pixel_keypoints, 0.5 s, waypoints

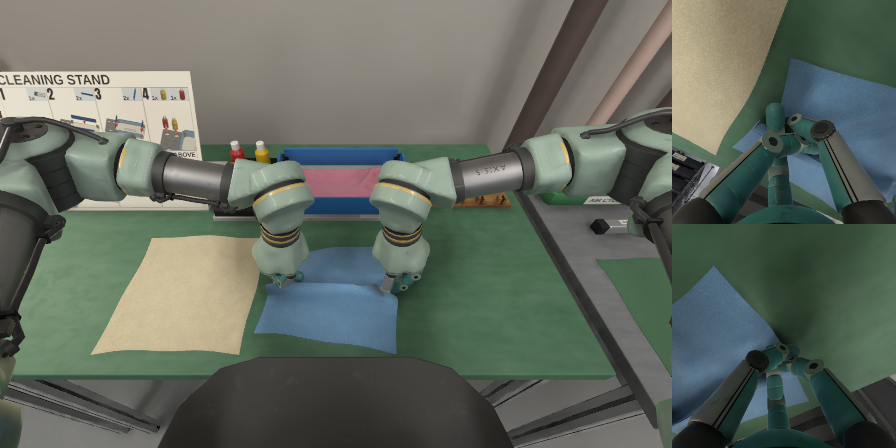R 122 112 594, 12 66 74, 51 60 -62, 16, tips 0 13 139, -20 8 137, -9 -10 137. L -105 115 592, -12 67 74, 48 -61 63, 26, tips 0 -4 138, -27 21 120, 25 5 130. Base. Head 0 48. Camera 532, 0 -67 -75

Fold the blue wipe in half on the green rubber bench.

R568515462554557484577594451t500455508i542510509m477523510 L441515462452558478432596456t500538509i552465527m448478517 B500500500 E500500
